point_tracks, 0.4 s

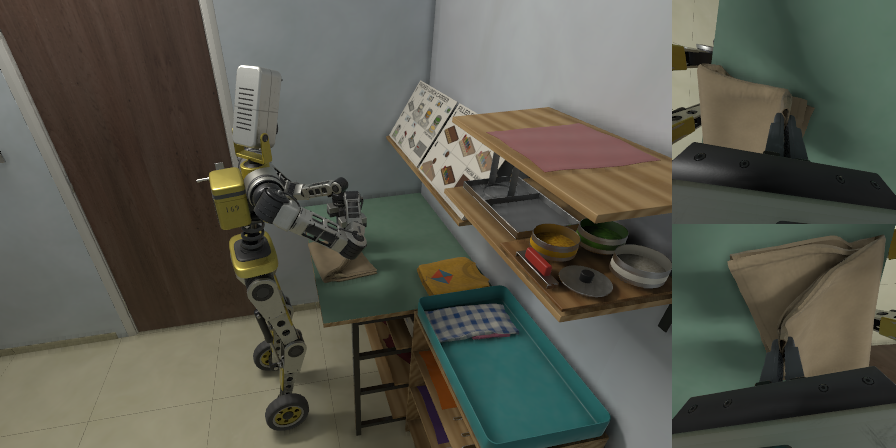R 72 75 1658, 4 85 53, -95 20 -25, 5. L 22 13 1764, 3 85 53, 95 -19 25, 4. Base. Camera 1826, -5 -85 -53
0: (351.4, 216.4, 1.595)
1: (354.5, 239.7, 1.661)
2: (349.0, 241.0, 1.655)
10: (339.0, 202.8, 1.700)
11: (342.2, 225.3, 1.767)
12: (337.3, 226.3, 1.761)
base: (0.000, 0.000, 0.000)

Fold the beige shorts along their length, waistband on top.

0: (357.2, 219.4, 1.611)
1: (356.4, 243.3, 1.673)
2: (352.1, 243.8, 1.667)
10: (344.8, 205.4, 1.716)
11: (344.4, 228.3, 1.778)
12: (340.3, 228.7, 1.772)
